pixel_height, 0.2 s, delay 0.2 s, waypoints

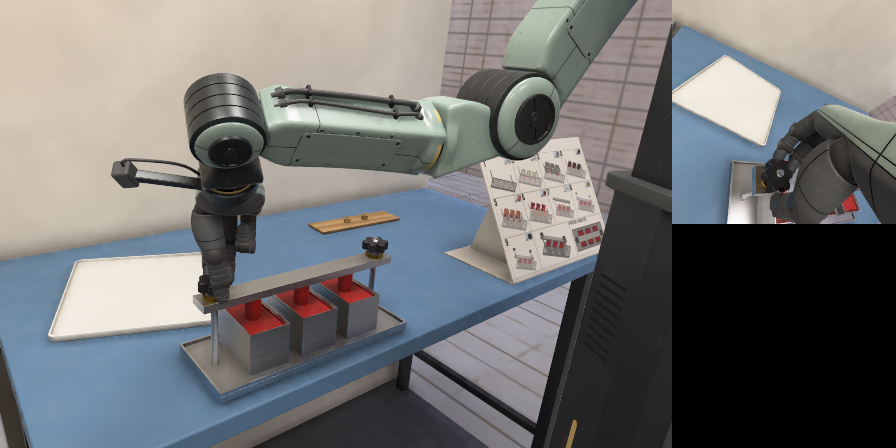R -138 301 604, 0 100 2, -14 -2 99, 34, tips 13 28 147, 33 83 149, 8 78 151, -13 51 68. Base. Camera 448, 2 33 94, 100 -6 0

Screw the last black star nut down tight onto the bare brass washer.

R217278147500500500518t505493501i498511500m500514498r500497508 B500500500
